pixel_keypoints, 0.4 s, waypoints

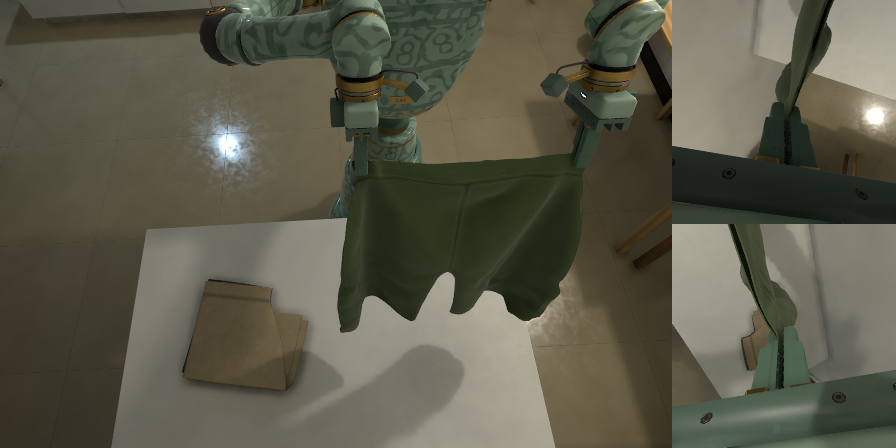R 41 -95 743, 5 79 61, 0 61 -79, 3. L 396 -107 734, 5 79 61, 0 -61 79, 3. Base. Camera 1246, -4 -45 -89

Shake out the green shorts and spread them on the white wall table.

R521306631522396616521402623 L733293631712385616716391623 B500499500
